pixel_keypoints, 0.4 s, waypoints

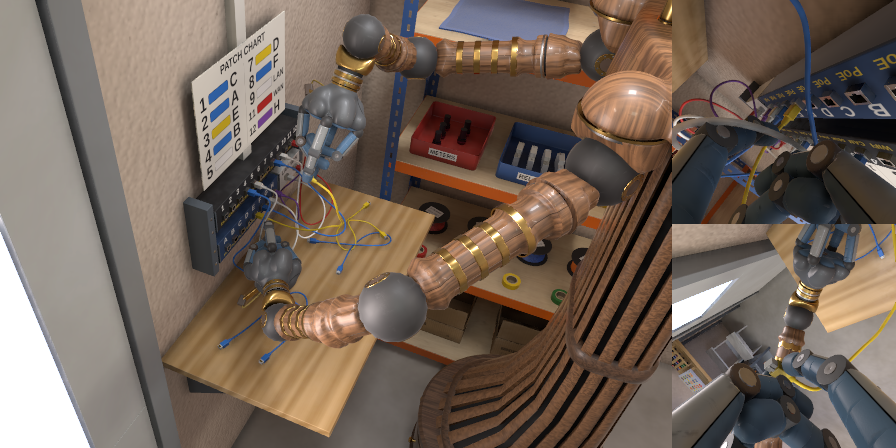R -50 -106 1249, -37 90 24, 92 39 -5, 0, tips 0 20 147, 11 1 180, 0 -24 108, -17 -1 183. L -169 26 1531, -17 -66 73, -98 8 -16, 0, tips 0 -21 147, 20 0 179, 0 24 105, -20 0 178. Base. Camera 1254, 5 -75 -66

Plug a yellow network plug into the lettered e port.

R496338500t500506493i487500493m500498506r513501494 L440586466429536470437534470t500495492i500500500m500501506r500500500 B500500500
